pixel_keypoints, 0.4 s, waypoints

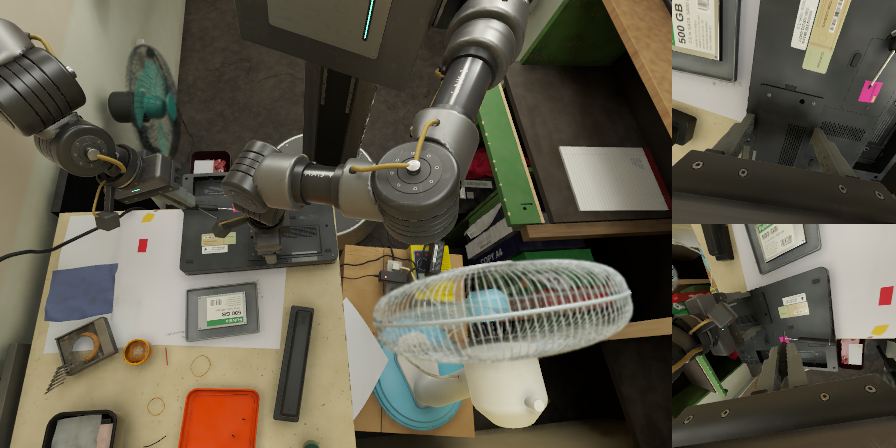R -283 -43 673, 34 31 89, -94 20 28, 10. L -144 36 792, -10 37 92, -11 -93 36, 79. Base. Camera 1529, 10 -37 -92

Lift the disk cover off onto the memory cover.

R286306440331374464320375452 L430490496433493495435552498 B500500500
